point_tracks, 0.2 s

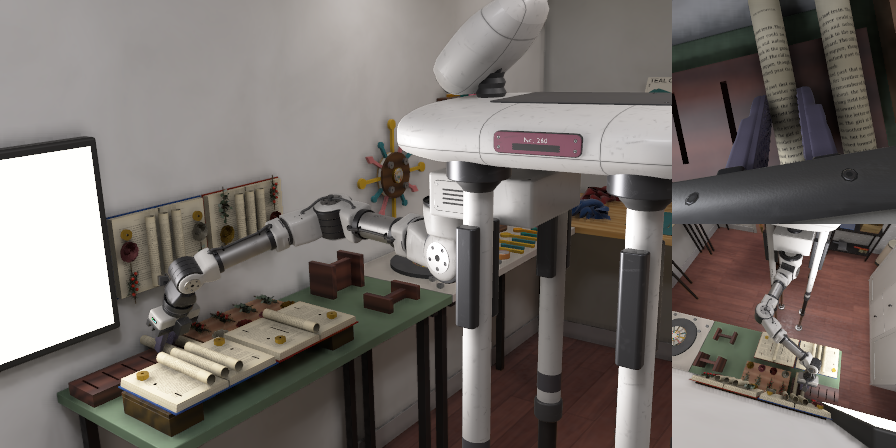R -403 285 1681, -34 78 53, 65 -22 73, 22. Base. Camera 723, -5 -97 -25
0: (175.2, 307.5, 1.618)
1: (156.5, 346.9, 1.666)
2: (171.3, 340.7, 1.697)
base: (0.000, 0.000, 0.000)

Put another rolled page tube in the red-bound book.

0: (174.5, 300.9, 1.614)
1: (156.1, 340.4, 1.663)
2: (170.2, 334.6, 1.692)
